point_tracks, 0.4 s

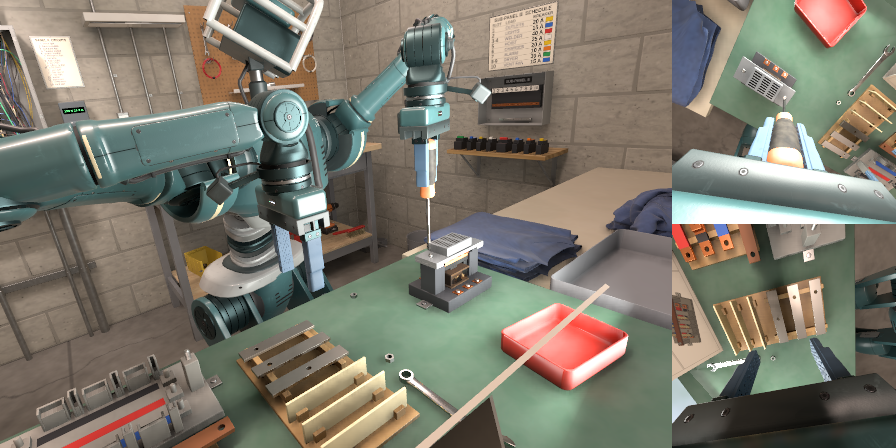R -50 66 523, 10 94 33, -58 -21 79, 70. L 159 -82 657, 9 94 32, -55 32 -77, 29. Base. Camera 401, -10 -94 -33
0: (286.5, 186.7, 0.484)
1: (316.5, 281.0, 0.487)
2: (283.6, 261.0, 0.558)
10: (424.6, 104.8, 0.618)
11: (420.6, 179.5, 0.638)
12: (430.7, 173.2, 0.676)
base: (0.000, 0.000, 0.000)

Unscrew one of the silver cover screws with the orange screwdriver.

0: (286.8, 187.0, 0.484)
1: (316.7, 281.3, 0.488)
2: (283.8, 261.3, 0.559)
10: (425.2, 104.2, 0.620)
11: (421.0, 176.1, 0.659)
12: (432.3, 174.9, 0.659)
